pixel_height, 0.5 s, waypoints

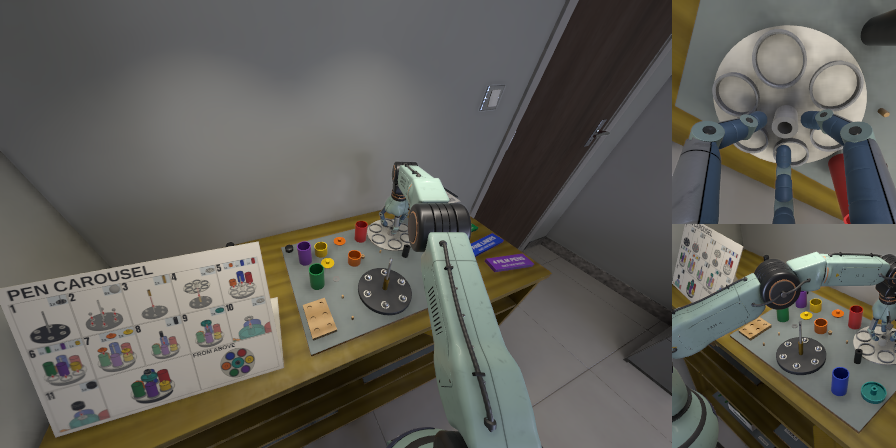R 235 588 724, 1 100 9, -90 5 -44, 42, tips 0 -29 147, 25 15 147, -25 14 147. Base. Camera 649, 0 62 78, 100 0 0

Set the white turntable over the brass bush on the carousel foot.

R391227051500500500498t500502500i498498500m502499500 B500500500
